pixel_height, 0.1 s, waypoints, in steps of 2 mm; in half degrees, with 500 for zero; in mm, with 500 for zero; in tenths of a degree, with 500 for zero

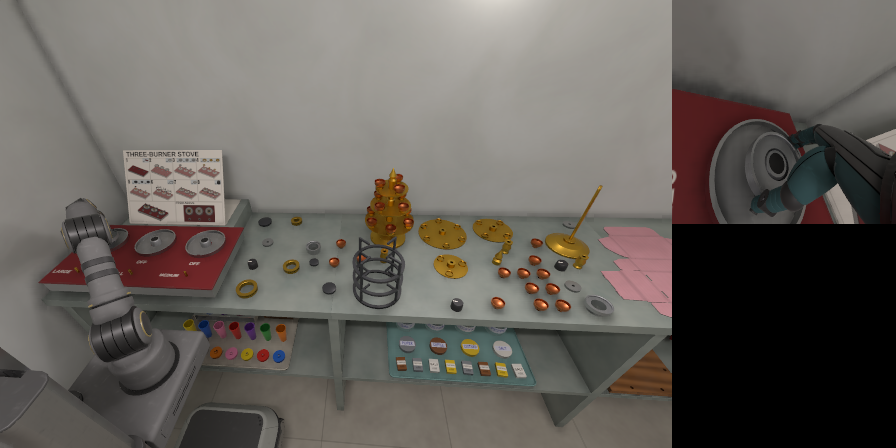R -914 714 879, 1 100 1, -54 -1 84, 81, tips 16 2 105, 18 96 101, 5 95 104. Base. Camera 1678, -3 61 79, 100 4 0

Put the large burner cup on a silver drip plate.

R105234488499500500500t498493498i500511490m499509493 B500501500
